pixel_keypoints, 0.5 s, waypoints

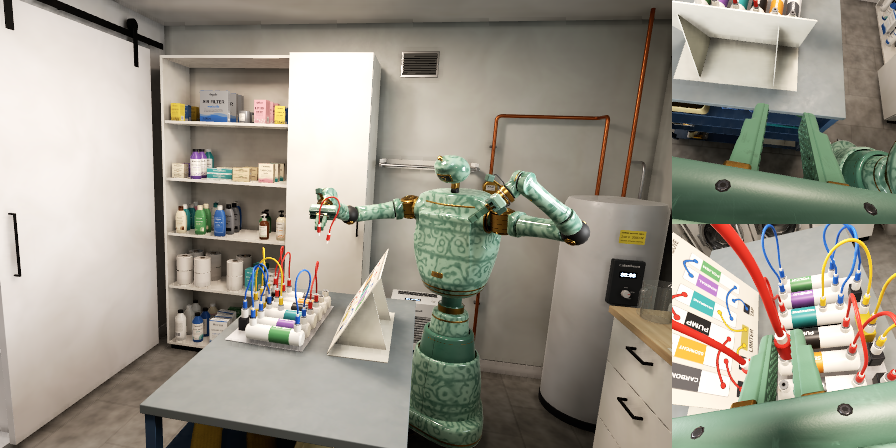R -67 12 1734, -14 64 -76, -99 -7 12, 13. L 489 -19 1538, -76 60 27, 27 -9 96, 29. Base. Camera 642, 4 -98 -17

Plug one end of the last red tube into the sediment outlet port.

R487476500486503500480502499 L663460500 B500493513
